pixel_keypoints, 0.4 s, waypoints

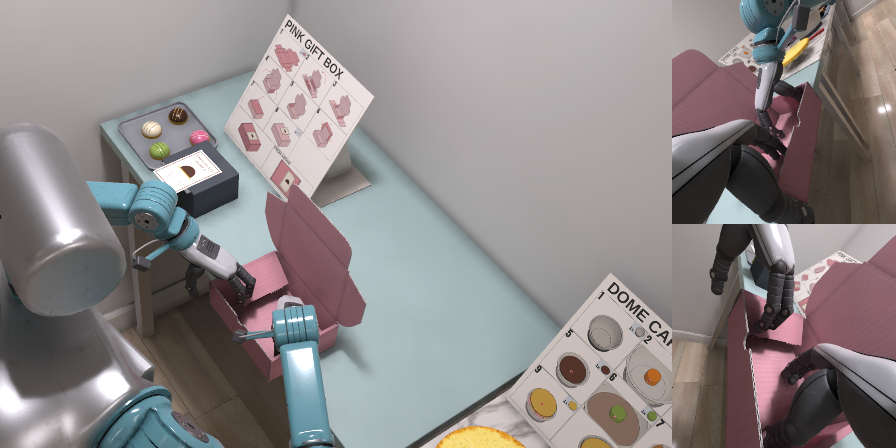R -98 209 1554, -16 65 74, 11 -74 67, 75, tips 15 2 124, 21 91 126, 4 92 125. L -215 128 1563, -6 67 74, -99 -16 6, 75, tips 15 -2 124, 21 -91 125, 4 -93 125. Base. Camera 1319, 11 -66 -74

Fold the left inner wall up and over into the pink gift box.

R453618507440713502448646507t500500500i500500500m501507502 L390524520374565529404610508t500501500i500499500m500502500 B500500500
